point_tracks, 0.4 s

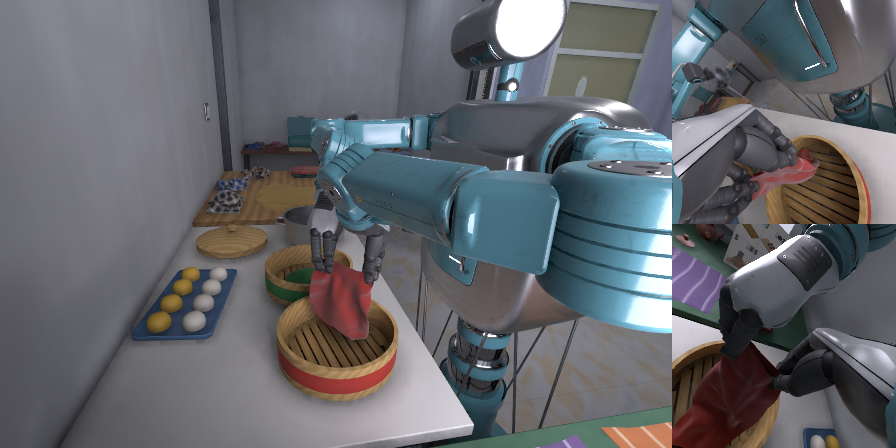R -18 77 606, -3 93 36, -33 33 -89, 0, tips 14 40 125, 22 49 125, 7 49 126. L 63 89 581, -3 93 36, -34 33 -88, 0, tips 13 -39 125, 22 -49 125, 4 -49 125. Base. Camera 1274, 3 -93 -36
0: (326.9, 202.6, 0.563)
1: (327.3, 261.9, 0.615)
2: (323.5, 266.6, 0.598)
3: (0.014, 0.040, 0.125)
4: (0.022, 0.049, 0.125)
5: (0.007, 0.049, 0.126)
10: (375.5, 208.9, 0.538)
11: (368.8, 275.3, 0.572)
12: (371.5, 270.1, 0.590)
13: (0.013, -0.039, 0.125)
14: (0.022, -0.049, 0.125)
15: (0.004, -0.049, 0.125)
base: (0.000, 0.000, 0.000)

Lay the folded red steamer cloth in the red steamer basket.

0: (321.1, 214.8, 0.543)
1: (321.8, 275.0, 0.595)
2: (317.7, 280.4, 0.577)
3: (0.019, 0.069, 0.111)
4: (0.018, 0.029, 0.116)
5: (0.005, 0.039, 0.120)
10: (371.0, 221.9, 0.517)
11: (364.3, 290.1, 0.551)
12: (367.2, 284.3, 0.569)
13: (0.018, -0.070, 0.112)
14: (0.018, -0.029, 0.115)
15: (0.005, -0.040, 0.120)
